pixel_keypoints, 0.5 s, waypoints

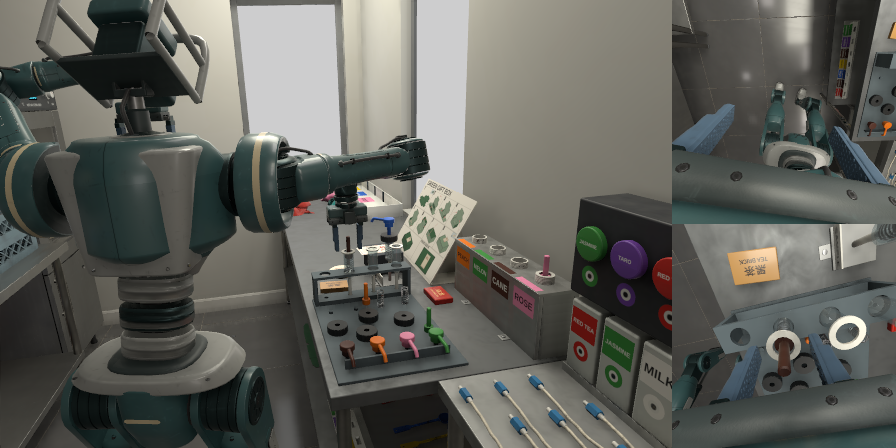R 36 63 1272, 5 96 27, 98 -10 16, 56. L -460 -178 1076, 5 96 28, 100 -3 -9, 110. Base. Camera 595, -5 -96 -28

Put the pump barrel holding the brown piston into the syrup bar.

R509477501498538502524534501 L306316500 B500500500
